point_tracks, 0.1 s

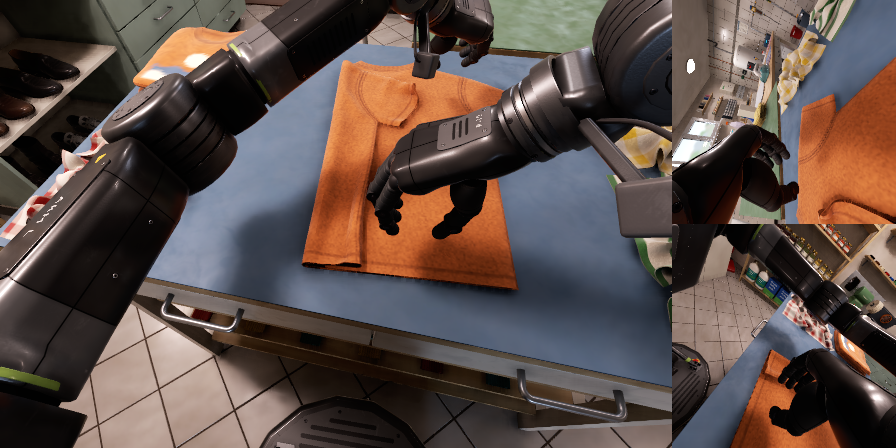R 87 2 343, 3 56 83, -97 -18 15, 34, tips 15 22 124, 21 71 126, 4 71 125, -12 72 121, -27 73 109. L 193 -274 535, 10 4 99, -98 15 10, 33, tips 15 -23 124, 21 -71 125, 4 -71 125, -12 -72 122, -28 -73 109. Base. Head 9 46. Camera 1240, -3 -56 -83
0: (444.5, 137.4, 0.243)
1: (441.5, 229.2, 0.339)
2: (390.9, 220.2, 0.347)
3: (0.015, 0.022, 0.124)
4: (0.021, 0.071, 0.126)
5: (0.004, 0.071, 0.125)
6: (-0.012, 0.072, 0.121)
7: (-0.027, 0.073, 0.109)
10: (474.1, 8.5, 0.416)
11: (434.2, 62.2, 0.537)
12: (466.7, 55.9, 0.532)
13: (0.015, -0.023, 0.124)
14: (0.021, -0.071, 0.125)
15: (0.004, -0.071, 0.125)
16: (-0.012, -0.072, 0.122)
17: (-0.028, -0.073, 0.109)
base: (0.000, 0.000, 0.000)
head: (0.151, 0.798)

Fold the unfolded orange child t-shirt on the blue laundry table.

0: (459.1, 134.4, 0.243)
1: (452.1, 227.0, 0.339)
2: (400.9, 218.0, 0.347)
3: (0.015, 0.023, 0.124)
5: (0.004, 0.072, 0.125)
10: (470.5, 6.3, 0.413)
11: (431.1, 61.5, 0.534)
12: (464.0, 55.1, 0.529)
13: (0.015, -0.022, 0.124)
17: (-0.028, -0.074, 0.109)
head: (0.148, 0.798)
